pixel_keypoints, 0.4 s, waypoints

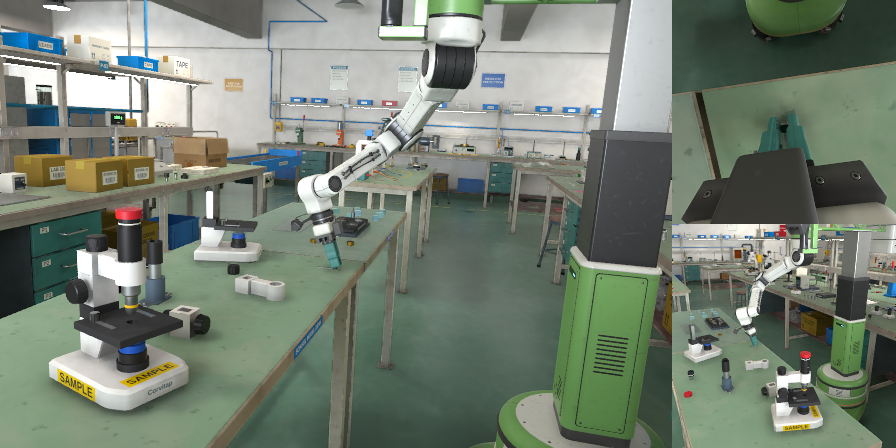R -1 112 1568, 28 95 11, -21 18 -96, 13. Base. Camera 422, 5 -98 -19

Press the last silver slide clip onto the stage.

R485476500498535491494537500 B499500500
